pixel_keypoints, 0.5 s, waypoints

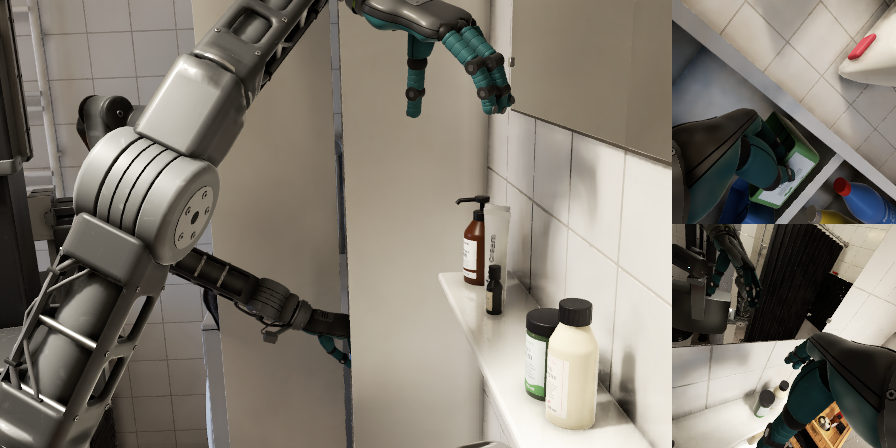R 130 -131 743, 27 91 30, 69 3 -72, 96, tips 15 -12 123, 21 106 124, 4 106 125, -13 107 122. L 36 289 1443, 42 82 39, -90 33 28, 0, tips 16 -39 124, 21 -52 126, 4 -50 124, -12 -48 122. Base. Camera 1523, -4 -97 -25

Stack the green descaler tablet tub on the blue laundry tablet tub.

R593152500 L491605492511674492519670492t504465482i498523489m501506497r501505497 B500500500
